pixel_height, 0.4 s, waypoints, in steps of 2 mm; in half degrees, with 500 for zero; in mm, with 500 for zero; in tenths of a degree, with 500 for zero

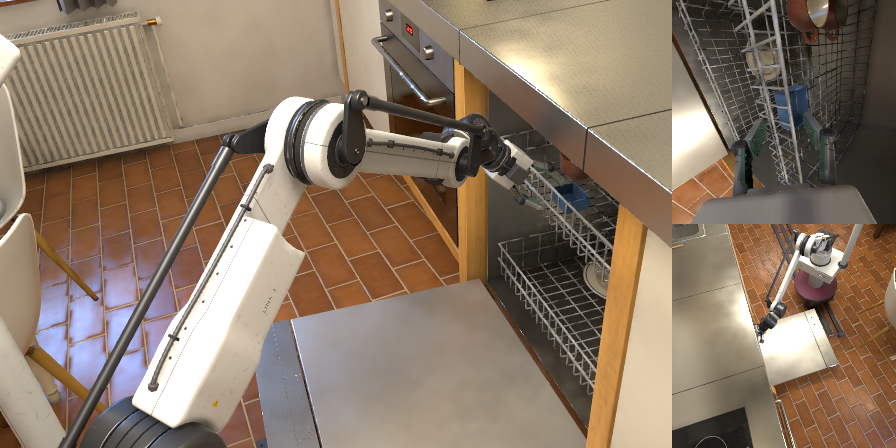R 356 783 1200, 70 70 15, 68 -72 15, 56. Base. Camera 1418, -7 56 83, 99 12 0

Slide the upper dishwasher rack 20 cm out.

R552195310500500500500 B500500500
